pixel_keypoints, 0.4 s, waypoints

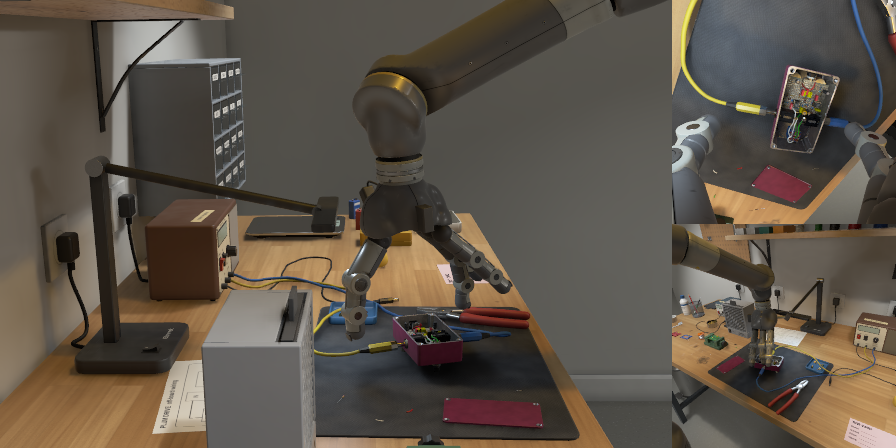R 99 111 1058, 10 96 28, 91 -20 36, 138, tips 0 -82 176, 30 124 157, 0 79 178, -30 125 157. Camera 1289, -2 -97 -22

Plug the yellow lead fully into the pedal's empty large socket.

R559500504510646511619617490t500500500i500500500m500500500r500500501
